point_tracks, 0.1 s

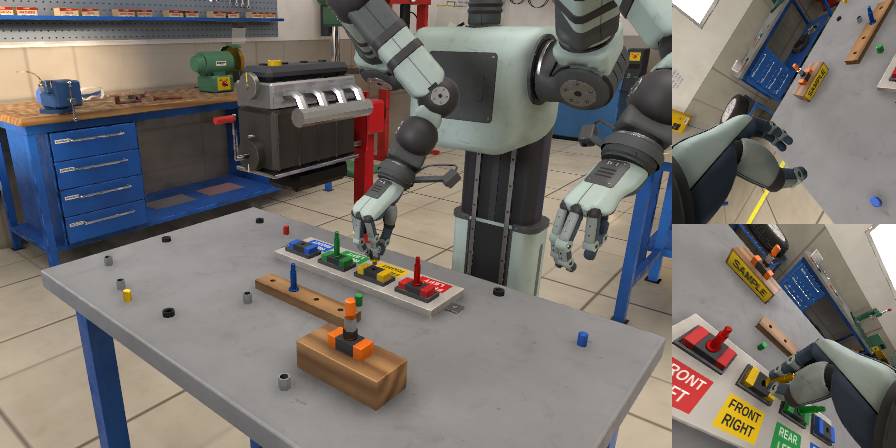R 65 44 905, 0 94 34, -79 21 -58, 3, tips 12 29 104, 19 43 106, 5 46 105, -8 35 50. L 289 38 653, 1 94 34, 84 -19 51, 34, tips 13 -16 104, 20 -62 105, 5 -63 105, -9 -34 55. Base. Camera 411, 0 -94 -34
0: (376.3, 179.6, 0.864)
1: (379.7, 248.3, 0.911)
2: (369.4, 251.6, 0.898)
3: (0.012, 0.029, 0.104)
4: (0.019, 0.043, 0.106)
5: (0.005, 0.046, 0.105)
6: (-0.008, 0.035, 0.050)
10: (592.7, 155.8, 0.612)
11: (590.7, 249.7, 0.667)
12: (563.2, 259.7, 0.639)
13: (0.013, -0.016, 0.104)
14: (0.020, -0.062, 0.105)
15: (0.005, -0.063, 0.105)
16: (-0.009, -0.034, 0.055)
base: (0.000, 0.000, 0.000)

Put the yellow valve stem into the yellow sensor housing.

0: (375.4, 180.3, 0.863)
1: (379.1, 249.1, 0.910)
2: (370.0, 252.1, 0.898)
3: (0.013, 0.035, 0.103)
4: (0.020, 0.044, 0.105)
5: (0.005, 0.044, 0.104)
10: (592.9, 155.9, 0.612)
11: (590.9, 249.8, 0.667)
12: (563.3, 259.8, 0.639)
16: (-0.008, -0.033, 0.055)
